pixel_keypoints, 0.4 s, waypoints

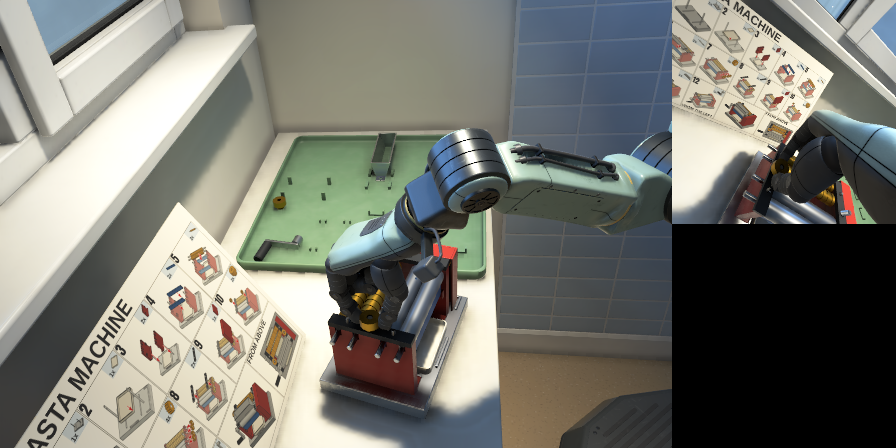R 44 120 793, 12 80 58, -89 -17 42, 9, tips 18 37 148, 21 75 150, 9 54 76, -14 51 68. Base. Camera 720, -11 -80 -59

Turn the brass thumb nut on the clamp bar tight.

R524526499538638499527628499t505530489i505473489m500500500r500501500 B500500500
